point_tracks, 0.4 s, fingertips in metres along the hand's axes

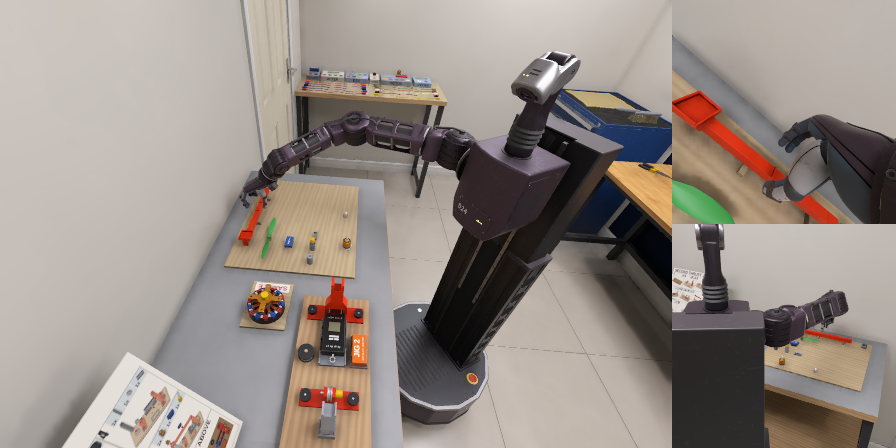R -283 -67 1092, -4 75 66, -100 -8 3, 47, tips 12 10 104, 20 69 106, 5 69 105, -9 34 55, -18 33 50. Base. Camera 1614, 4 -75 -66
0: (249.8, 175.0, 1.012)
1: (264.0, 204.8, 1.091)
2: (245.3, 203.3, 1.093)
3 thumb: (0.012, 0.010, 0.104)
4 index: (0.020, 0.069, 0.106)
5 middle: (0.005, 0.069, 0.105)
6 ring: (-0.009, 0.034, 0.055)
7 little: (-0.018, 0.033, 0.050)
base: (0.000, 0.000, 0.000)

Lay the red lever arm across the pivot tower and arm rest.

0: (250.0, 175.1, 1.014)
1: (263.9, 204.8, 1.093)
2: (245.3, 203.1, 1.095)
6 ring: (-0.009, 0.034, 0.054)
